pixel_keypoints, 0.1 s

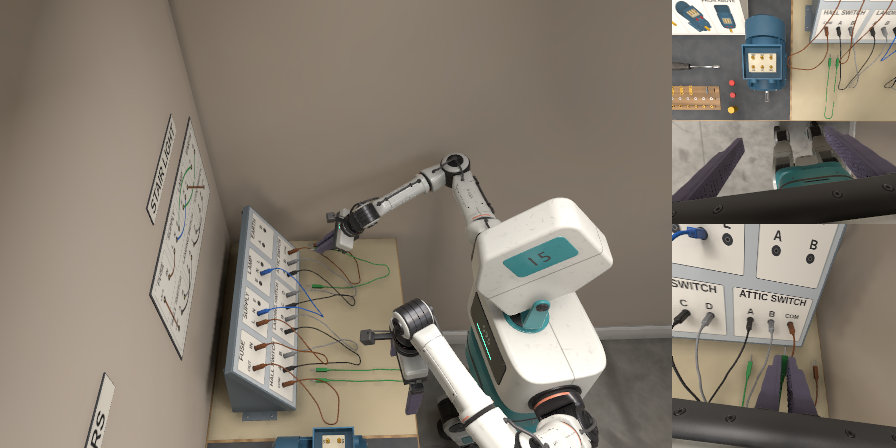R -50 76 1873, -54 39 75, 10 -85 52, 10. L 148 343 1275, 2 65 76, -17 -75 64, 128. Base. Camera 2427, -2 -65 -76

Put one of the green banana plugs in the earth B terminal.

R486498485470524491470516488 L570692500 B500500500
